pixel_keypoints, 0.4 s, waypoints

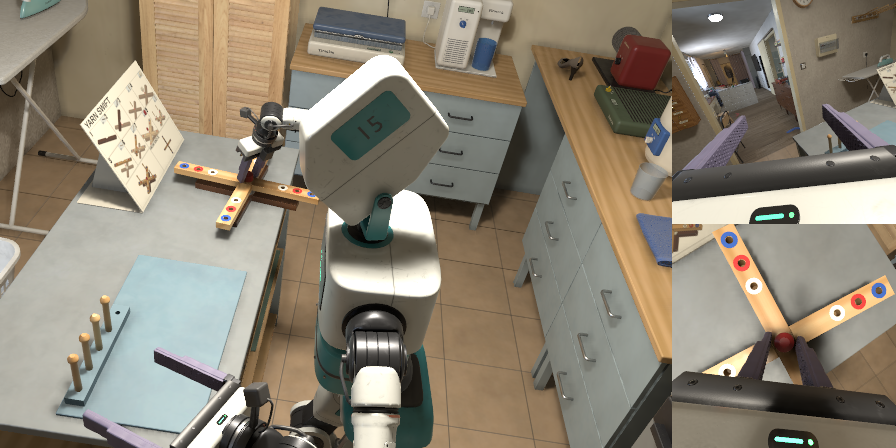R -263 -147 1891, -35 55 76, 73 -35 59, 42. L -285 226 873, -90 -31 32, 43 -43 80, 128. Base. Camera 1151, 13 -78 -61

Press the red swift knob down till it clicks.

R422384498404427498420418498 L366794500 B500500500
